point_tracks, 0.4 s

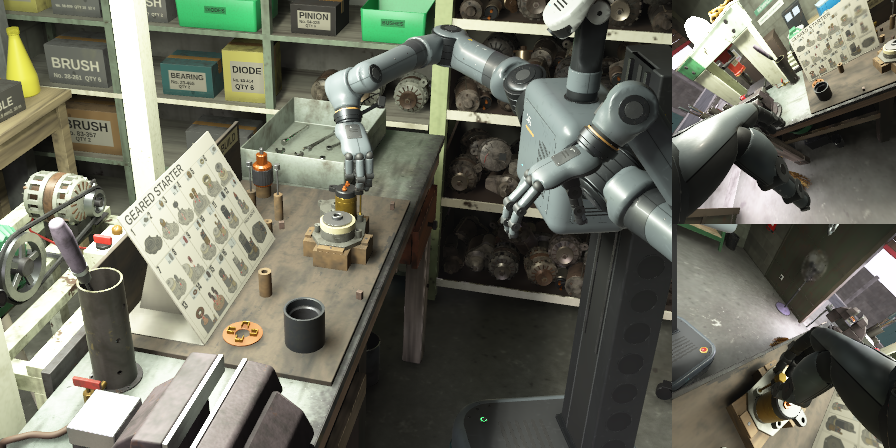R 57 -96 1953, 1 89 45, 19 44 -87, 19, tips 17 29 124, 25 65 125, 6 64 125, -13 40 67. L 334 -8 1368, 1 87 49, 100 -5 7, 96, tips 17 13 122, 29 -106 123, 6 -107 125, -18 -107 121. Base. Camera 1848, -1 -87 -49
0: (360.4, 131.6, 1.899)
1: (358.2, 177.6, 1.970)
2: (362.0, 184.5, 1.936)
3: (0.017, 0.029, 0.124)
4: (0.025, 0.065, 0.125)
5: (0.006, 0.064, 0.125)
6: (-0.013, 0.040, 0.067)
10: (552.5, 149.6, 1.310)
11: (579.4, 216.5, 1.372)
12: (508.3, 220.1, 1.364)
13: (0.017, 0.013, 0.122)
14: (0.029, -0.106, 0.123)
15: (0.006, -0.107, 0.125)
16: (-0.018, -0.107, 0.121)
base: (0.000, 0.000, 0.000)

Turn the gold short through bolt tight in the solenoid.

0: (358.0, 132.0, 1.898)
1: (352.9, 178.7, 1.967)
2: (365.1, 183.5, 1.942)
5: (0.006, 0.065, 0.125)
10: (552.4, 149.7, 1.309)
11: (579.4, 216.6, 1.372)
12: (508.2, 220.2, 1.364)
